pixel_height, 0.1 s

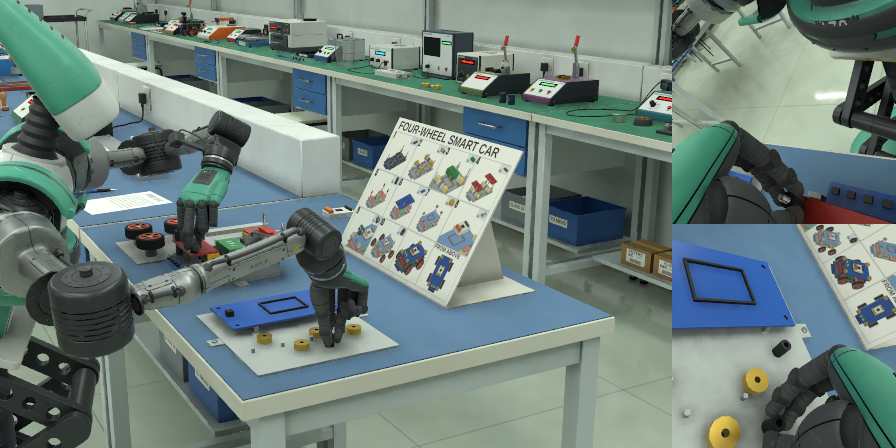R -13 563 1376, 0 100 0, 34 0 94, 7, tips 15 33 125, 24 57 126, 7 54 126, -10 40 66, -21 39 60. L -262 490 1640, -6 100 -4, 34 6 94, 4, tips 14 -34 124, 24 -53 126, 6 -54 125, -11 -43 55, -22 -42 51. Base. Camera 583, 0 27 96, 100 1 0

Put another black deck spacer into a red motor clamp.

R330334019500500500493t500504499i499499500m500497499r500500500l500500500 L193242092500500500496t502491497i498507498m500503499r500500500l501501501 B500500500
